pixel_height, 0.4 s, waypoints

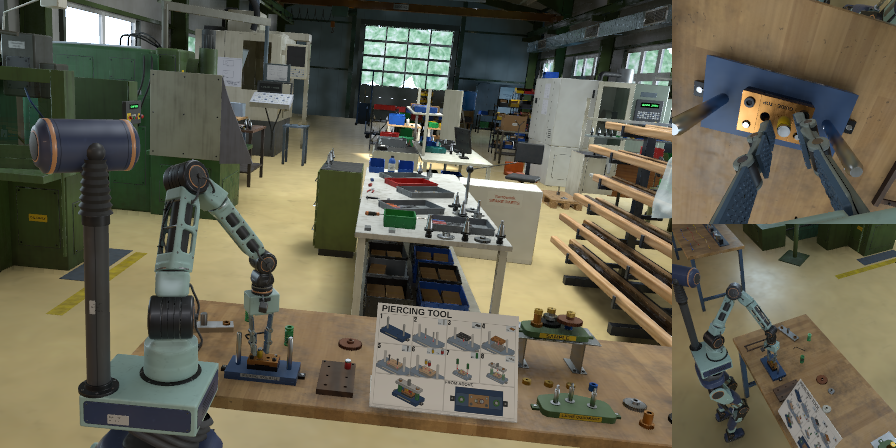R -173 818 1713, 2 100 2, -90 2 -43, 28. Base. Camera 906, 2 23 97, 100 -8 0

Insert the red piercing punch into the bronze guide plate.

R267334124501500499503 B500500500
